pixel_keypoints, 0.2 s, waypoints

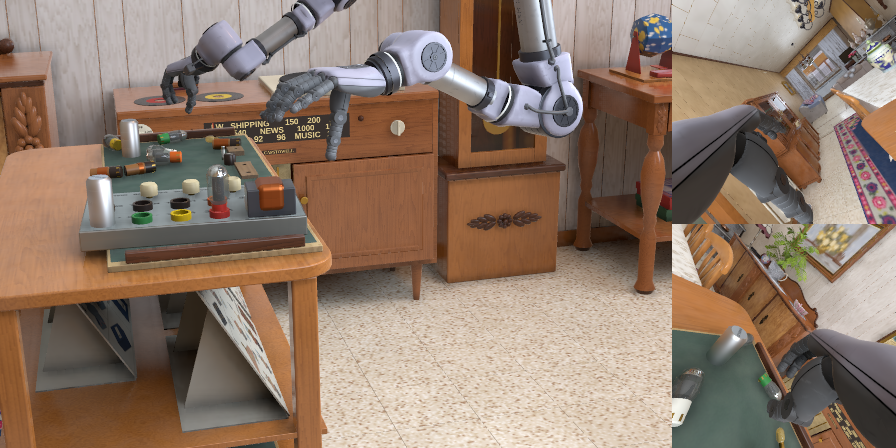R -364 -281 2345, -11 81 57, -76 -44 47, 41, tips 15 19 124, 23 75 125, 5 75 125, -11 40 66, -27 38 60. L -50 -132 1460, -49 87 -5, 74 44 50, 96, tips 15 12 123, 26 -105 124, 5 -106 125, -16 -106 122, -40 -102 103. Base. Camera 573, -2 -95 -31

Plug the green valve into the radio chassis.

R354259540347335534335312538t500499500i500500500m500500500r500500499l500501498 L505257500494392500434334500 B500500500
